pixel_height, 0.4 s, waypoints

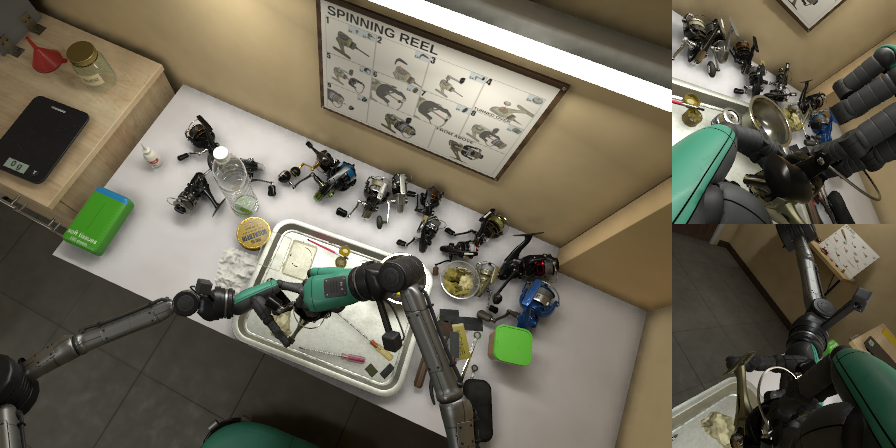R -37 836 152, -21 98 -1, -97 -21 -7, 0, tips 14 46 123, 24 48 125, 6 48 123, -10 43 57, -22 42 52. L -68 875 137, 80 14 -58, -54 -22 -81, 84, tips 14 6 125, 23 -90 126, 5 -97 126, -10 -43 56, -22 -42 51. Base. Camera 1039, 0 93 36, 100 0 0

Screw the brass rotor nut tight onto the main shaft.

R314308203493533500500t503514494i498493497m499495498r500500499l500500500 L300318165500500500485t502459500i499521500m501519499r500500500l500500500 B500500500
